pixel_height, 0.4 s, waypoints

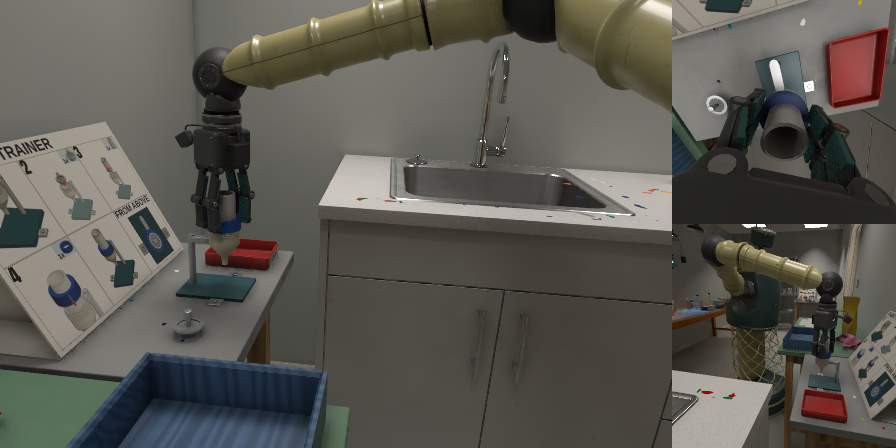R -181 263 830, 0 100 0, 58 0 81, 56. Camera 404, 1 31 95, 100 -4 0

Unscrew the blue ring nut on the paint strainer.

R223216139500472500523
